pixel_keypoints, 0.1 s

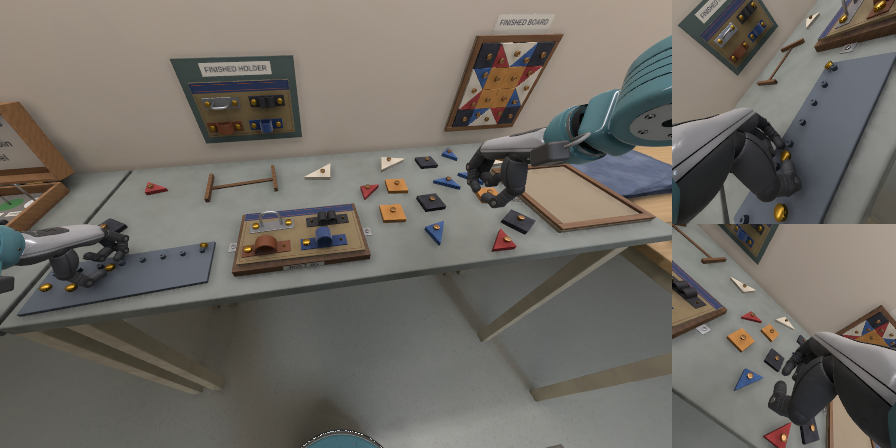R 253 -47 394, 0 70 72, -15 -71 69, 4, tips 18 33 107, 18 61 108, 6 44 74. L -439 88 441, 0 70 72, -20 70 -68, 11, tips 17 -29 106, 18 -66 108, 6 -44 74. Base. Head -9 46. Camera 381, 0 -70 -72

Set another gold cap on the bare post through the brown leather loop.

R681357500645465505638454496t500500500i500500500m500499500 L224503500272573505283557496t500498500i500503500m500500500
